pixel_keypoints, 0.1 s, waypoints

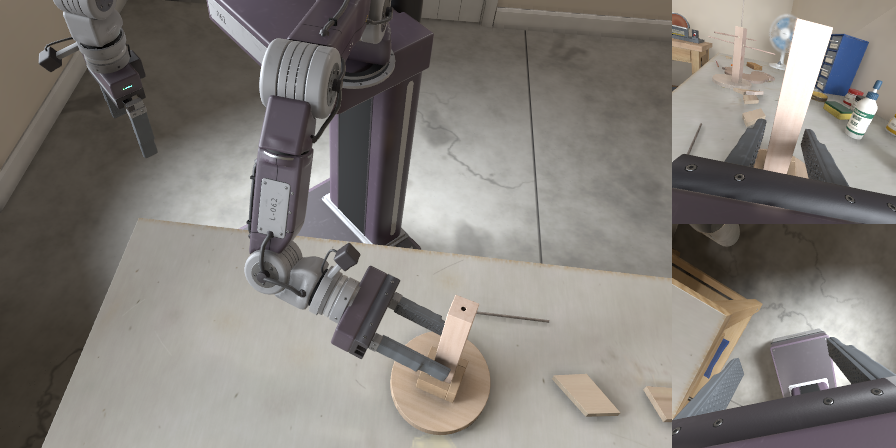R -349 -164 1081, 0 61 79, -60 -63 49, 110. L 147 171 836, 89 44 -12, -43 72 -55, 48. Camera 861, 0 -61 -79

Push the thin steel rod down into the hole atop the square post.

R278273500315388500281326500 L524622500594716500612653500
